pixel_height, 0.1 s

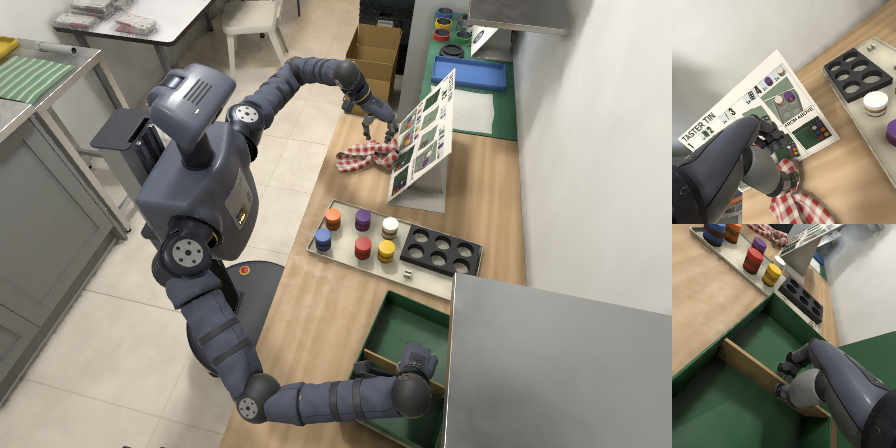R 165 936 261, 2 100 -1, 39 1 92, 1, tips 15 38 124, 23 54 125, 6 53 125, -10 43 56, -22 42 51. L 129 797 915, 0 100 0, -99 0 16, 40, tips 15 -19 124, 21 -74 125, 4 -75 125, -12 -75 122, -28 -77 109. Base. Camera 1002, 0 81 59, 100 0 0

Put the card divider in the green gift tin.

R405369060500500500499t500510497i499496499m500494497r500499500l500500500 L377137205500500500499t500500500i500500500m500501500r500500500l500500500 B500500500
